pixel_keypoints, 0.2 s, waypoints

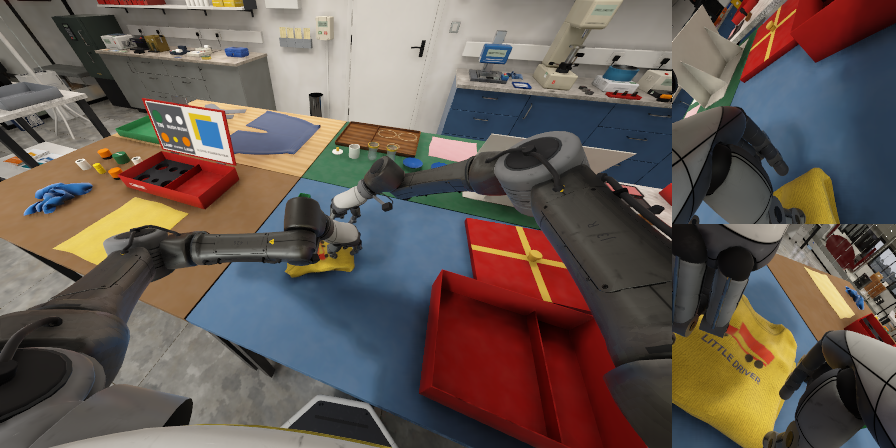R 23 -1 771, -5 59 81, -99 6 -10, 22, tips 14 24 134, 17 78 135, 6 47 80, -10 43 71. L 24 91 678, -5 55 83, -97 18 -18, 22, tips 14 -24 134, 16 -78 135, 6 -47 80, -11 -43 71. Base. Head 9 46. Camera 626, 0 -69 -72

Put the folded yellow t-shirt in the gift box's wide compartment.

R506467510513500510498501510t501500500m500500500r500500500 L512518515503547517514545511t500500500i500500500m500500500r500500500 B500500500 E500500
